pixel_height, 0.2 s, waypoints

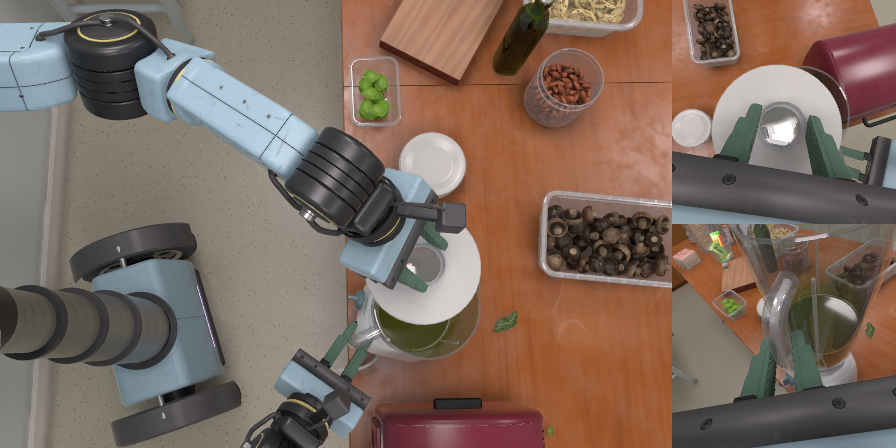R 33 868 10, 50 46 73, 82 0 -57, 17. L 106 713 93, 51 82 -26, -46 0 -89, 44. Camera 1164, 0 98 19, 100 0 0

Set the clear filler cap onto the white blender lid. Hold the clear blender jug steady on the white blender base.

R357336297500500500495 L431290440500503499496
